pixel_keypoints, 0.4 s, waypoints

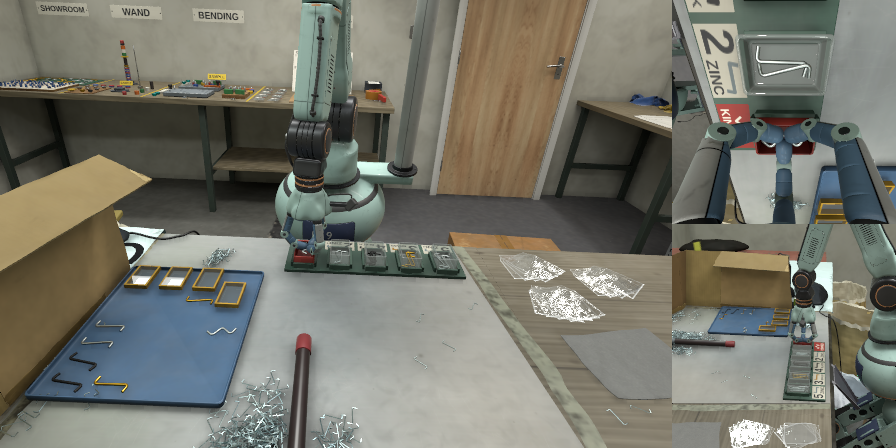R -61 57 893, -4 89 46, -51 38 -77, 3, tips 0 -9 132, 8 5 132, -9 5 132. Base. Camera 488, 4 -89 -45

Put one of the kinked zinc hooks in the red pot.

R472464500477532506467542493t500492500i507504500m494503500
